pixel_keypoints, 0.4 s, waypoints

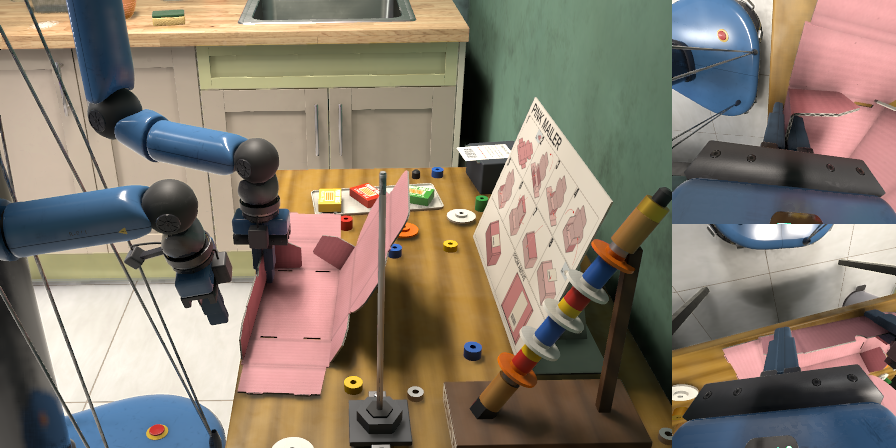R -183 140 1186, 19 73 65, -6 -66 75, 0. L -128 90 1392, 2 88 48, 100 2 -7, 7. Base. Camera 753, -2 -88 -48

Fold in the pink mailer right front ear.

R357577505380664505383646507 L425488502434576502424575502 B500500500
